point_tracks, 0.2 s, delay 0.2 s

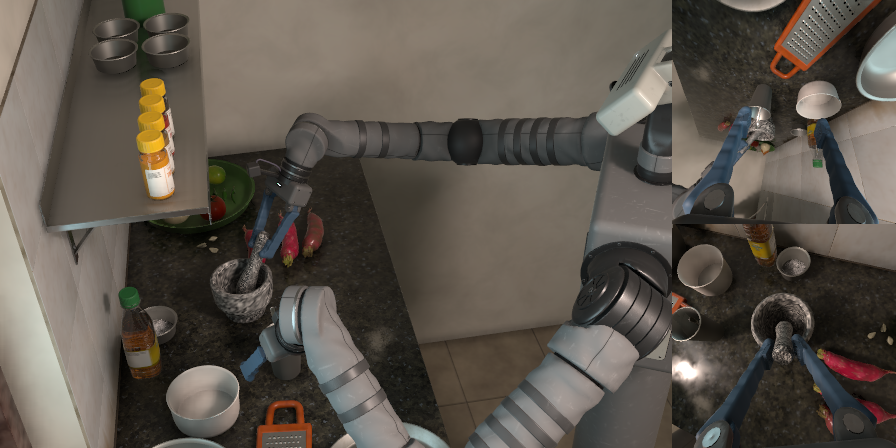R -153 47 1822, -40 88 26, -59 -46 67, 26. L -96 225 1488, -23 38 90, -88 32 -36, 100. Camera 1263, -5 -80 -60
0: (283.5, 194.1, 1.791)
1: (267.0, 250.9, 1.807)
2: (255.3, 240.3, 1.837)
10: (291.0, 337.6, 1.381)
11: (245.7, 369.9, 1.467)
12: (309.5, 343.1, 1.510)

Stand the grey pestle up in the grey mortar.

0: (284.2, 198.7, 1.798)
1: (270.7, 257.9, 1.806)
2: (253.3, 242.1, 1.851)
10: (291.1, 337.6, 1.381)
11: (245.8, 369.9, 1.467)
12: (309.5, 343.1, 1.510)
